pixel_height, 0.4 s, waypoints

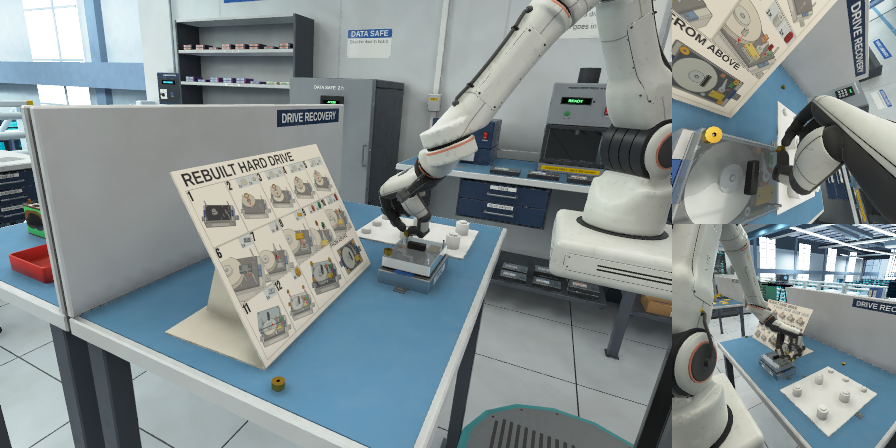R 185 306 900, 29 91 30, -59 -7 80, 2, tips 24 49 155, 26 81 157, 9 64 89, -14 61 79, -31 60 72. Base. Camera 369, 1 31 95, 100 -4 0

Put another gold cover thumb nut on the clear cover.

R408231063500536500499t502512495i502488494m500500500r499499501l500499501 B500501500
